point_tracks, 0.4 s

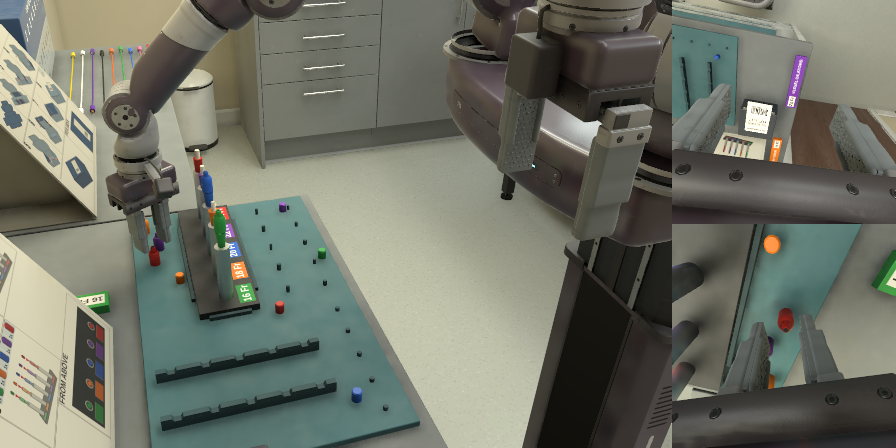R -295 23 1046, 0 84 54, -68 39 -62, 31. L 163 -29 491, -1 85 53, 30 51 -81, 94. Base. Camera 644, 1 -84 -54
0: (139.6, 171.1, 0.982)
1: (164.6, 231.0, 1.062)
2: (137.8, 243.8, 1.031)
10: (585.5, 24.2, 0.428)
11: (598.8, 223.2, 0.445)
12: (512.3, 152.9, 0.537)
base: (0.000, 0.000, 0.000)

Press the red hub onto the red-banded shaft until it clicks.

0: (141.9, 189.8, 0.998)
1: (166.4, 247.5, 1.078)
2: (140.0, 260.6, 1.047)
10: (584.1, 24.5, 0.428)
11: (597.4, 223.4, 0.445)
12: (511.1, 153.0, 0.537)
